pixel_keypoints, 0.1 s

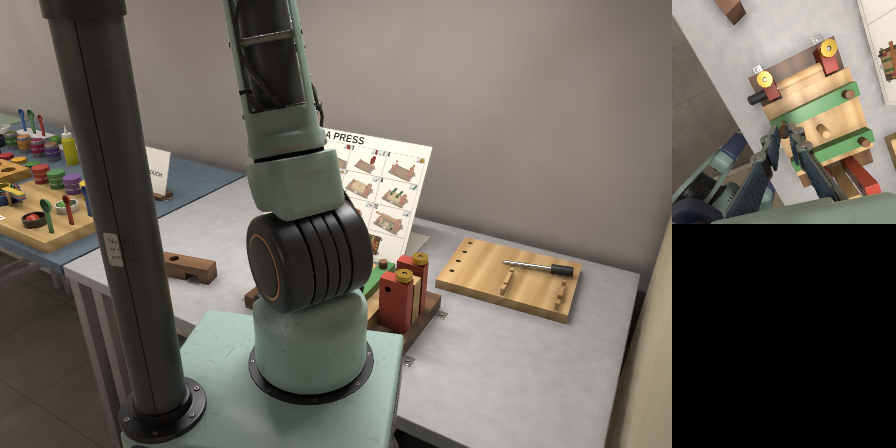R -67 55 1008, 0 89 46, 66 -35 67, 16. Base. Camera 1500, 0 -89 -45

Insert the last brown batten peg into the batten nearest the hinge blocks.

R463462500461551507468545496
